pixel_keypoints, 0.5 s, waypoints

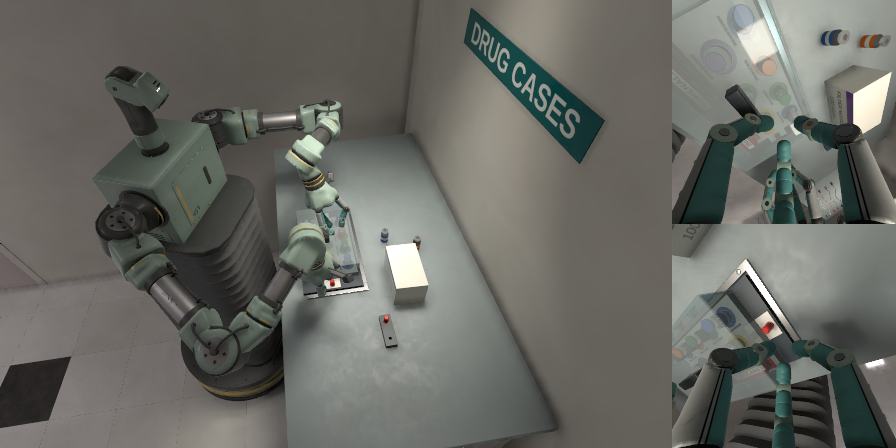R -37 158 1004, 11 48 87, -82 54 -19, 22, tips 0 -19 147, 17 9 147, -17 9 146. L -7 6 1077, 33 76 56, 93 -37 -6, 28, tips 0 22 147, 19 -11 147, -19 -11 146. Base. Camera 947, -4 -67 -74

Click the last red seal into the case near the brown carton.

R440575420469609400451623407t500500500i500500500m499500500 L506506431530550432512563429t500501500i500500500m500500500 B500500500
